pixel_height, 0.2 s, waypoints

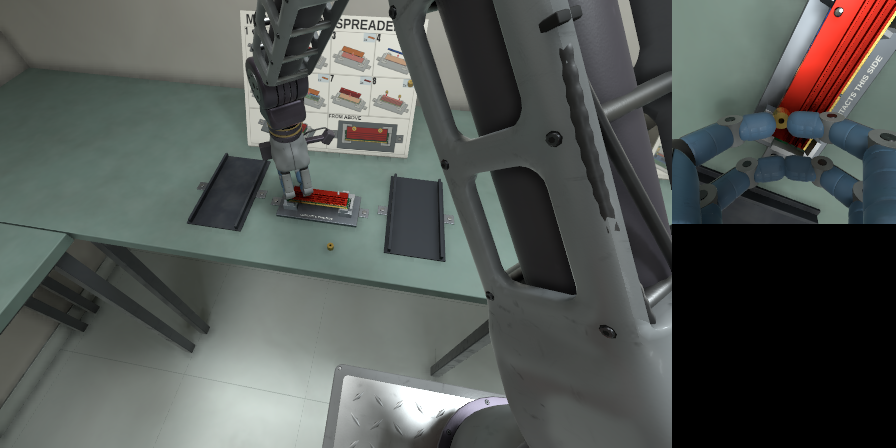R -90 506 461, 0 100 0, 32 0 -95, 7, tips 18 -13 131, 18 10 131, -18 6 129, -18 -6 129. Camera 546, 0 81 59, 100 0 0

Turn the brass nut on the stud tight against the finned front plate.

R294187040500519500493t500506497i500490495m500493496r500507496
